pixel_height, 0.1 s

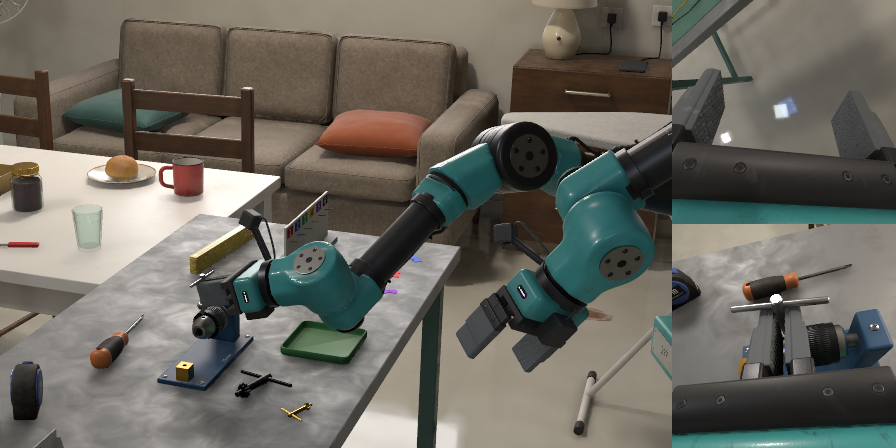R -182 666 1576, -90 29 34, 35 0 94, 7. L 204 579 1213, -58 79 18, 74 42 52, 94. Camera 789, 1 33 94, 100 -2 0

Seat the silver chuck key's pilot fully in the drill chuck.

R209293120500500500493 L498346211
